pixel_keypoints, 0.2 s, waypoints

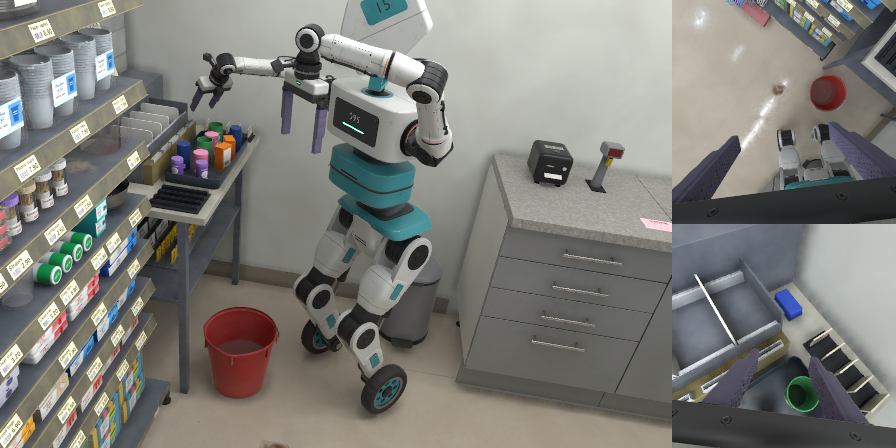R -522 -461 2281, -50 43 75, 73 -26 63, 72. L -93 -224 1533, -12 86 49, -62 -45 64, 128. Base. Camera 952, 12 -86 -49

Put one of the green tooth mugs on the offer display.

R382303503363330508385328504 L468305500 B500500500
